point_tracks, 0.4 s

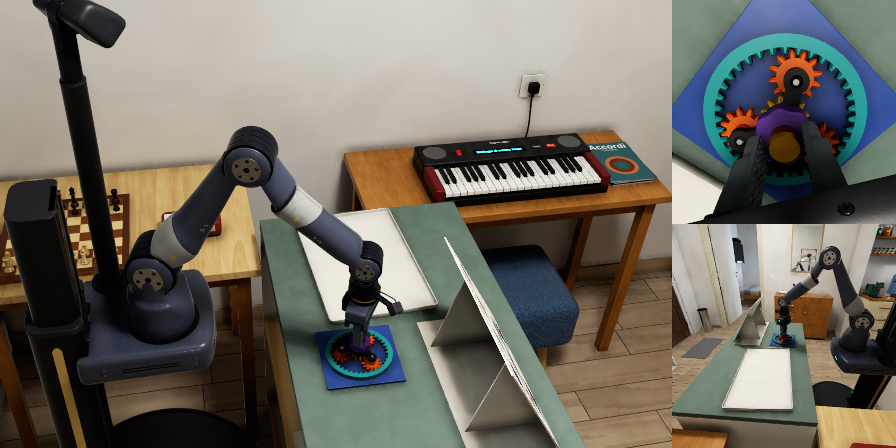R 57 255 1822, -3 79 61, -35 56 -75, 31. Base. Camera 1378, 3 -80 -61
0: (362.7, 296.3, 1.749)
1: (363.4, 327.6, 1.841)
2: (356.1, 342.5, 1.804)
base: (0.000, 0.000, 0.000)

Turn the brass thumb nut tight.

0: (362.6, 296.5, 1.748)
1: (361.1, 332.1, 1.829)
2: (358.5, 338.1, 1.814)
